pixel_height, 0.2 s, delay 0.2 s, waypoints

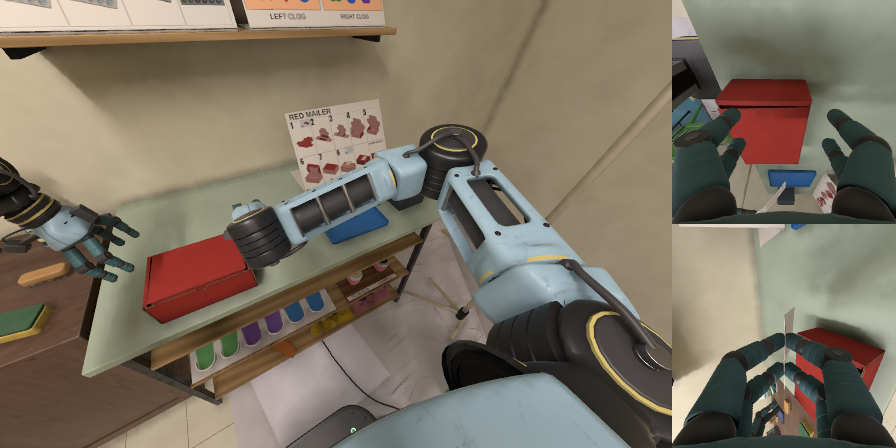R -185 352 370, -39 56 74, 26 83 -49, 0, tips 19 -4 130, 19 7 130, -19 5 130, -19 -6 130. L -463 397 307, 28 95 14, -46 1 89, 90, tips 19 53 131, 19 -53 131, -19 -53 131, -19 53 131. Base. Head -29 45. Camera 548, 1 70 72, 100 -2 0

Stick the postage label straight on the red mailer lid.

R185243188499500499500t500511494i500484492m500484491r500516491 L121252152500500500499t500500500i500500500m500500500r500500500 B500500500 E501500
